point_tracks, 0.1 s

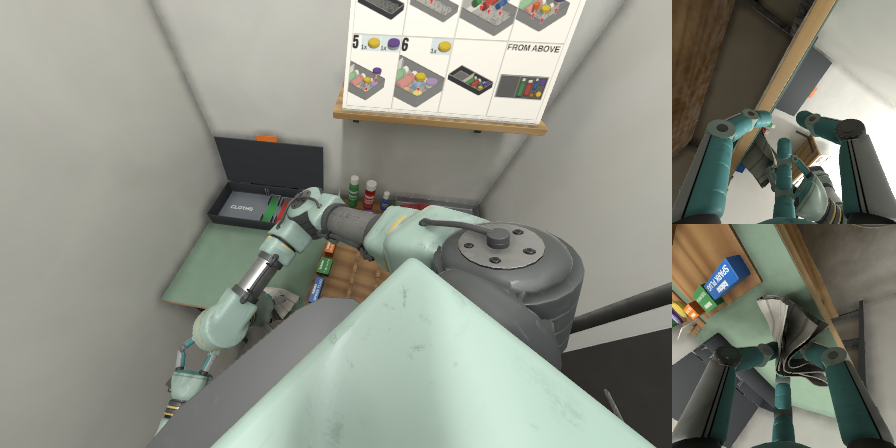R -186 221 667, 11 14 98, -94 33 6, 4, tips 0 -11 143, 8 5 143, -10 4 143. L -361 321 671, 12 -78 61, -87 -38 -32, 33, tips 0 25 147, 21 -12 147, -22 -12 147. Base. Head -42 52. Camera 1539, 0 -61 -79
0: (250.1, 310.3, 0.549)
1: (273.8, 299.2, 0.666)
2: (265.8, 301.8, 0.667)
3: (0.000, -0.011, 0.143)
4: (0.008, 0.005, 0.143)
5: (-0.010, 0.004, 0.143)
10: (188.4, 385.1, 0.598)
11: (199.4, 332.5, 0.662)
12: (218.8, 336.7, 0.679)
13: (0.000, 0.025, 0.147)
14: (0.021, -0.012, 0.147)
15: (-0.022, -0.012, 0.147)
base: (0.000, 0.000, 0.000)
head: (-0.733, 0.908)

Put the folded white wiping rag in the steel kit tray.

0: (250.8, 300.1, 0.543)
1: (275.7, 291.8, 0.659)
2: (264.4, 295.5, 0.661)
3: (0.000, 0.007, 0.132)
4: (-0.017, -0.010, 0.123)
5: (0.016, -0.009, 0.123)
10: (188.4, 385.0, 0.598)
11: (199.4, 332.5, 0.662)
12: (218.8, 336.7, 0.679)
